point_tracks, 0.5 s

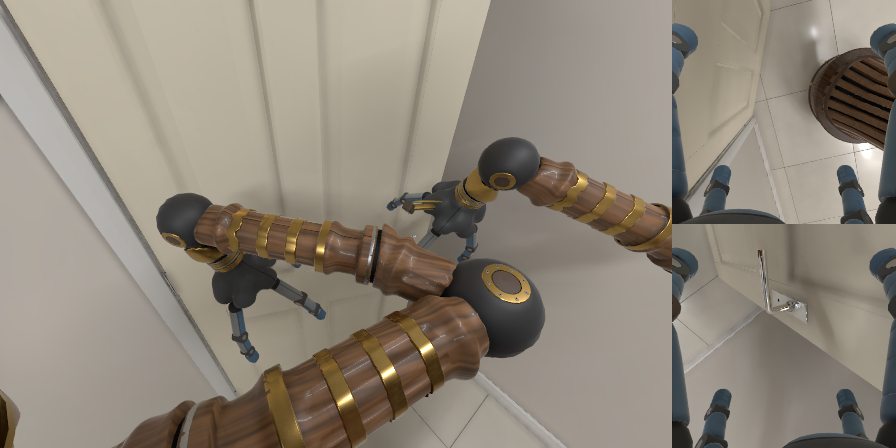R 232 19 666, -13 40 91, 61 -68 39, 195, tips 0 -110 179, 109 0 179, 0 109 179, -109 0 179. L -134 180 583, 31 66 69, 90 3 -43, 195, tips 0 110 179, 110 0 179, 0 -110 179, -110 0 179. Camera 1626, 0 -79 -61
0: (450.8, 209.3, 0.557)
1: (404.3, 261.5, 0.623)
2: (444.4, 202.8, 0.708)
3: (0.000, -0.110, 0.179)
4: (0.109, 0.000, 0.179)
5: (0.000, 0.109, 0.179)
6: (-0.109, 0.000, 0.179)
10: (246.6, 275.4, 0.501)
11: (317.2, 311.9, 0.537)
12: (239.9, 295.6, 0.630)
13: (0.000, 0.110, 0.179)
14: (0.110, 0.000, 0.179)
15: (0.000, -0.110, 0.179)
16: (-0.110, 0.000, 0.179)

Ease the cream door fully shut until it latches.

0: (433.4, 210.3, 0.555)
1: (391.9, 263.5, 0.626)
2: (429.7, 200.1, 0.706)
10: (246.6, 275.7, 0.501)
11: (317.2, 312.0, 0.537)
12: (240.0, 295.8, 0.630)
